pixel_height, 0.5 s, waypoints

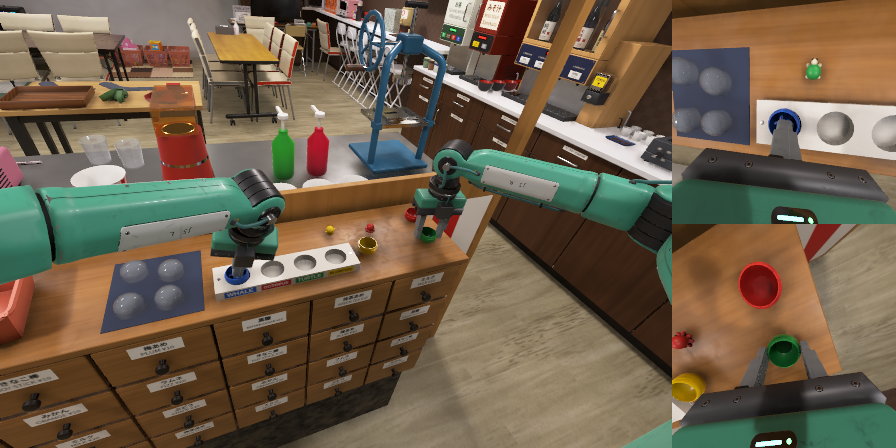R 282 499 633, 1 100 1, 99 -1 11, 47. L -156 483 450, -26 95 16, 95 23 21, 0. Camera 525, 5 61 79, 100 -9 0

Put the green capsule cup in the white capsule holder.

R427232026500500500497 L236268041500500500500
